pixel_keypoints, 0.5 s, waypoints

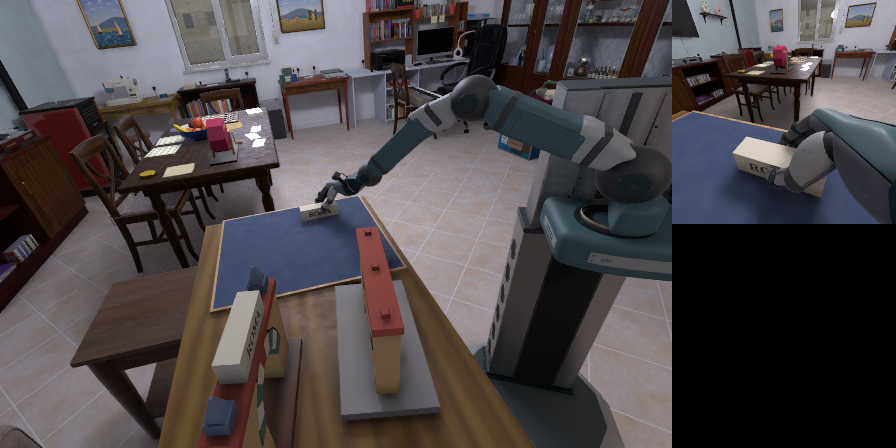R -58 -58 1137, -59 76 28, -24 -50 83, 32, tips 15 23 124, 21 70 125, 4 70 125. Base. Camera 589, -9 -84 -53

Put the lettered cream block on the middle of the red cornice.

R501414472481461478479454467t502522494i500487496m500492498 B500500500
